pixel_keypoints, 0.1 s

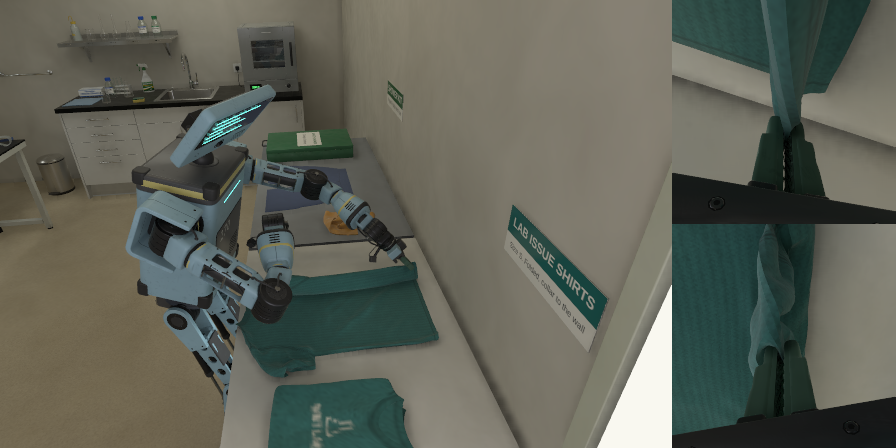R -201 159 1528, 1 76 65, -31 -61 73, 3. L 287 162 1646, 68 67 29, -3 -37 93, 4. Base. Camera 1042, -3 -87 -50

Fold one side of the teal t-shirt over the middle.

R440522504444559508443556503 L553529502571556506573562499 B500500500
